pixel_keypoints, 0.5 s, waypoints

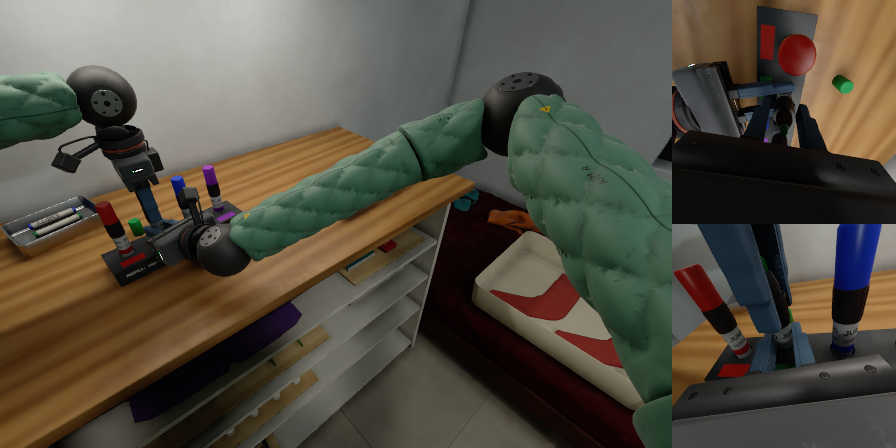R -358 7 628, -84 -17 52, 52 -51 69, 20. L -356 -26 602, 0 80 59, -65 -45 61, 34. Base. Camera 437, 0 -80 -59

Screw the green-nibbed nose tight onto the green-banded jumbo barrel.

R358522500317508511327501489 L291391501315475485317483517 B500500500
